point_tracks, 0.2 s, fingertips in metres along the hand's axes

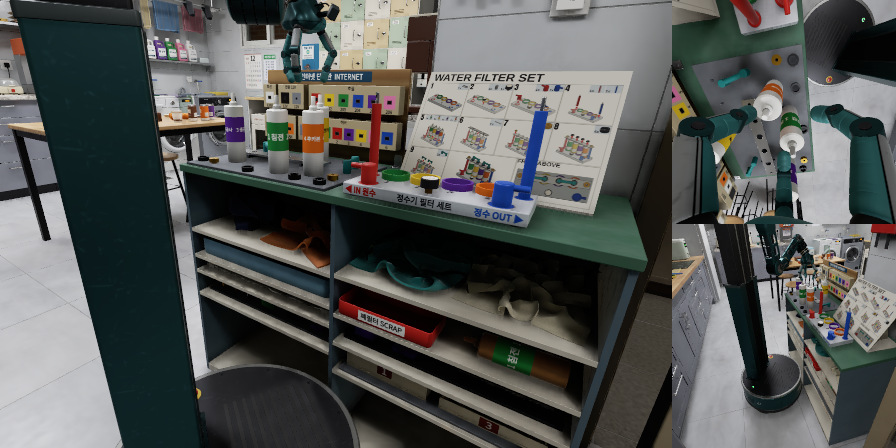R -73 -343 851, -1 94 35, -96 9 -28, 72, tips 0 -44 152, 38 22 152, -38 22 152. Base. Camera 983, 2 -94 -35
0: (302.8, 16.1, 0.809)
1: (322.8, 75.3, 0.864)
2: (283.9, 74.4, 0.838)
3 thumb: (0.000, -0.044, 0.152)
4 index: (0.038, 0.022, 0.152)
5 middle: (-0.038, 0.022, 0.152)
base: (0.000, 0.000, 0.000)

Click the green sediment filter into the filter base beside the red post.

0: (283.3, 22.3, 0.838)
1: (303.0, 79.3, 0.897)
2: (265.5, 78.3, 0.863)
3 thumb: (0.000, -0.045, 0.152)
5 middle: (-0.039, 0.022, 0.152)
